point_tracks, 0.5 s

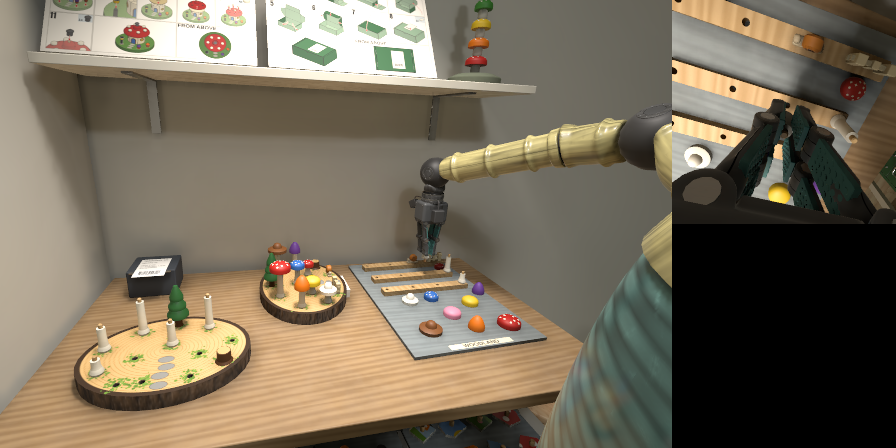R 278 73 1076, -4 96 29, 96 -4 27, 10. Base. Camera 480, 4 -96 -29
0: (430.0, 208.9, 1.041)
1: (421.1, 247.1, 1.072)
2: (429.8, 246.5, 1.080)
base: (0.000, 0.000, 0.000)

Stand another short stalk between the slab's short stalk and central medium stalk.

0: (410.5, 189.4, 0.972)
1: (403.2, 230.7, 1.004)
2: (409.6, 230.4, 1.009)
